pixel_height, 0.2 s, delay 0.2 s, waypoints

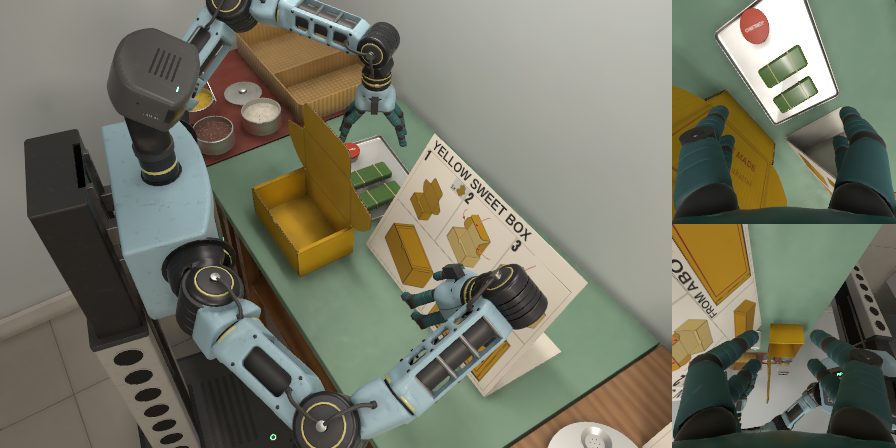R 156 853 576, -38 76 52, -81 0 -59, 53, tips 19 -34 131, 19 35 131, -19 35 131, -19 -35 131. L 79 871 1012, -1 100 0, 100 1 -8, 112, tips 19 66 131, 19 -66 131, -19 -66 131, -19 66 131. Base. Camera 1065, 0 76 65, 100 0 0

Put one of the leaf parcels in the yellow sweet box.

R428295212500500500495t500501499i500498499m500498499r500502499 L371153094501442500500 B501500500
